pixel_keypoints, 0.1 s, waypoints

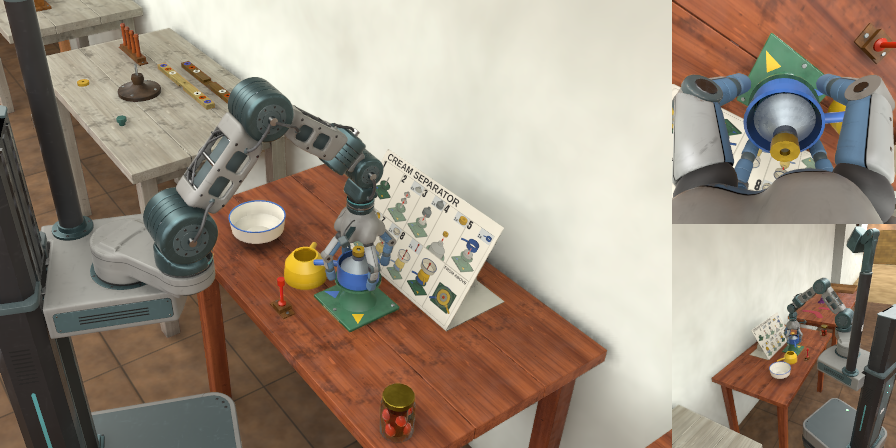R 51 96 1783, -1 82 58, -40 -53 75, 113, tips 0 -66 158, 65 0 158, 0 66 158, -65 0 158. Base. Camera 1216, 0 -82 -58

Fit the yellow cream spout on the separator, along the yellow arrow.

R523497500535589498508535502t500495500i506500500m500506500r493500500
